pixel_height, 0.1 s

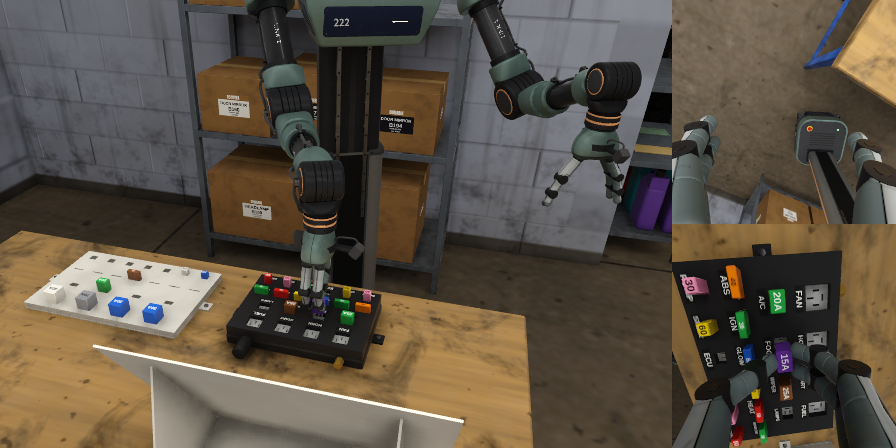R -25 611 812, -2 100 -7, -29 -8 -95, 11, tips 0 -14 145, 12 14 147, -12 15 146. L 507 474 983, 0 100 0, -98 0 -19, 126, tips 0 75 145, 12 -74 147, -12 -74 147. Base. Camera 678, 1 48 87, 100 -1 0

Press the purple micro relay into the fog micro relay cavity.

R317298066500500500489t500511496i500491497m500492497 L581196204500500500500 B500500500
